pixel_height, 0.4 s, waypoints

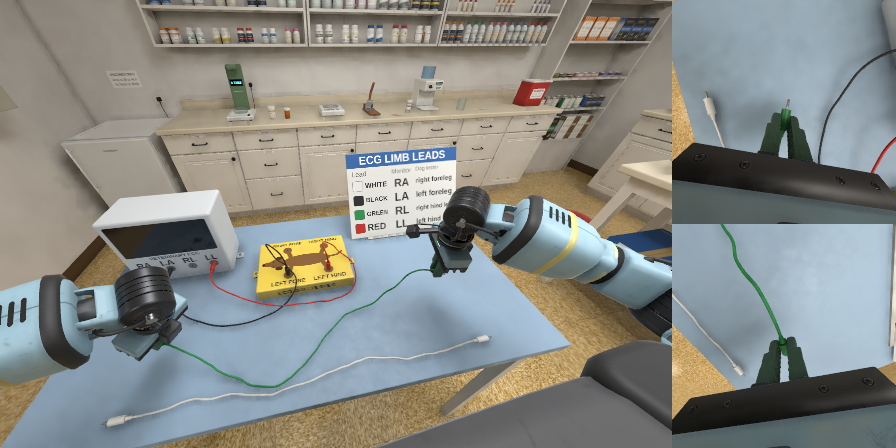R 259 455 373, 5 99 12, -2 -12 99, 11. L -386 506 220, -39 92 7, 27 5 96, 11. Base. Camera 572, 0 63 78, 100 0 0

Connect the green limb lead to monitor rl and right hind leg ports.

R394246145509517548489 L166317072495545503489 B500500500
